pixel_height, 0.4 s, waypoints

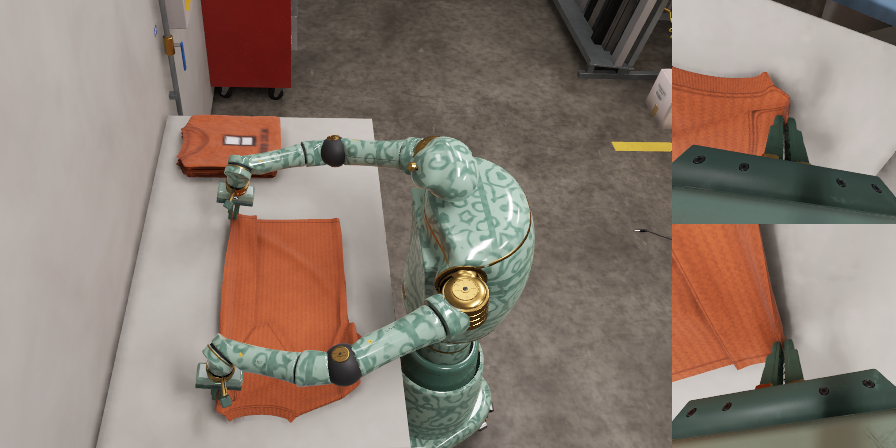R -253 1518 1379, -16 99 -1, -99 -16 -3, 4. L -226 1521 762, -14 99 0, -99 -14 -3, 5. Base. Camera 1563, 4 75 67, 100 -5 0

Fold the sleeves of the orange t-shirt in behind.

R227218026500500502496 L211397024500500502502
